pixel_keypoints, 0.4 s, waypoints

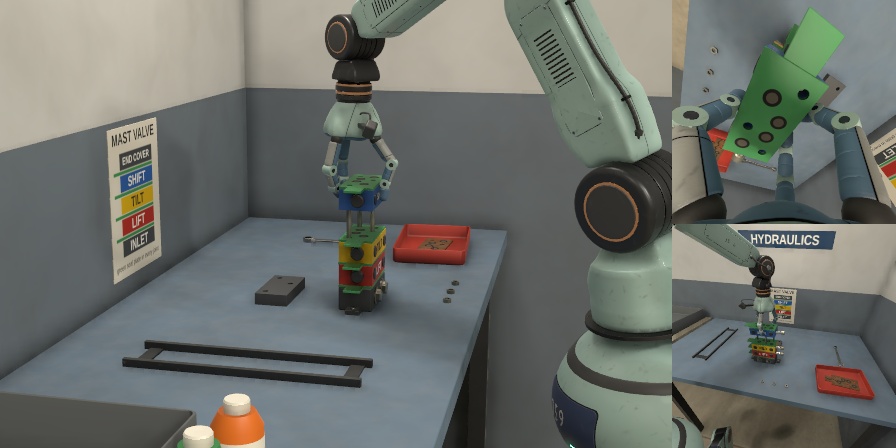R 25 -55 1691, -2 97 23, -97 -7 22, 46, tips 0 -53 147, 16 12 144, -16 12 144. Base. Camera 505, 0 -98 -22

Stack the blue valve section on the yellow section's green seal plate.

R515355501528464502499461500t500531493i501483496m499482495 B500500500
